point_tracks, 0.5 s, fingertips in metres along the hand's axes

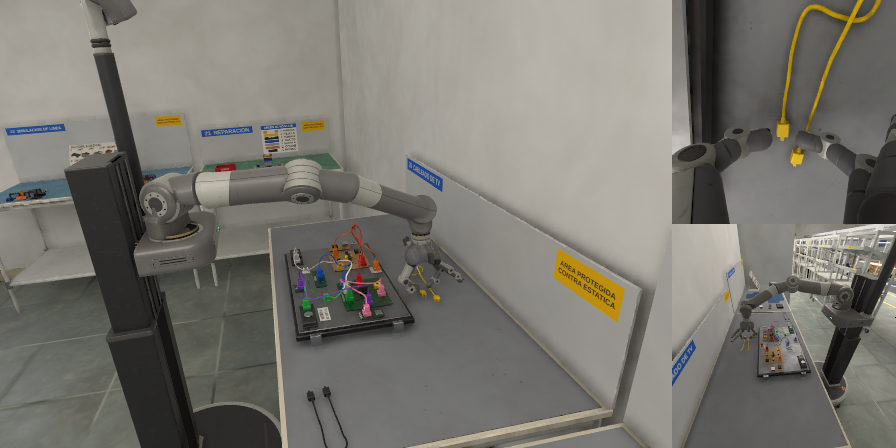R 289 213 1377, 11 92 38, 93 -23 28, 26, tips 0 -25 158, 30 125 157, 0 24 160, -30 124 157. Base. Camera 739, -6 -93 -36
0: (420.7, 255.0, 1.331)
1: (415.9, 288.9, 1.371)
2: (427.9, 285.1, 1.384)
3 thumb: (0.000, -0.025, 0.158)
4 index: (0.030, 0.125, 0.157)
5 middle: (0.000, 0.024, 0.160)
6 ring: (-0.030, 0.124, 0.157)
base: (0.000, 0.000, 0.000)

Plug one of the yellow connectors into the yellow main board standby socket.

0: (420.6, 261.8, 1.341)
1: (415.9, 295.2, 1.381)
2: (427.8, 291.4, 1.394)
3 thumb: (0.000, -0.026, 0.158)
4 index: (0.030, 0.124, 0.157)
